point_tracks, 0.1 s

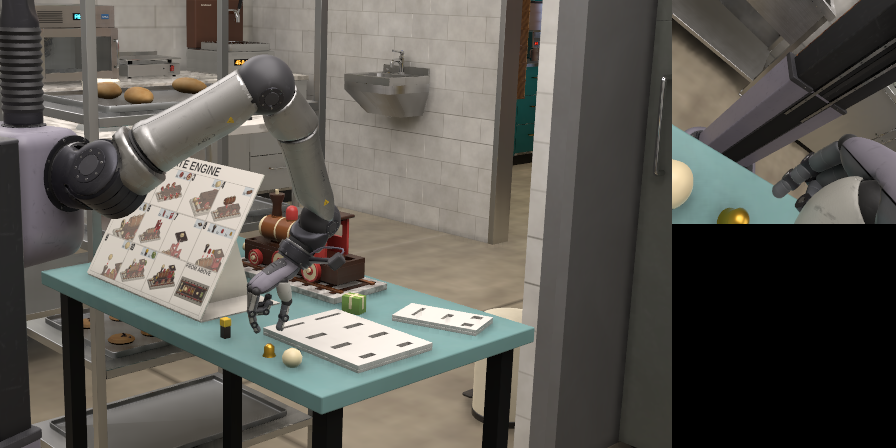R -115 172 1754, -2 97 22, -92 7 -38, 16, tips 13 19 105, 13 59 105, 5 37 63, -8 34 55. Base. Camera 615, 2 -97 -22
0: (267.7, 256.2, 1.727)
1: (277.3, 323.5, 1.761)
2: (257.4, 325.7, 1.747)
3: (0.013, 0.019, 0.105)
4: (0.013, 0.059, 0.105)
5: (0.005, 0.037, 0.063)
6: (-0.008, 0.034, 0.055)
base: (0.000, 0.000, 0.000)

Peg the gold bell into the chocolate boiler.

0: (268.1, 266.4, 1.731)
1: (277.8, 333.4, 1.764)
2: (257.8, 335.7, 1.751)
4: (0.012, 0.059, 0.105)
5: (0.005, 0.036, 0.063)
6: (-0.008, 0.034, 0.056)
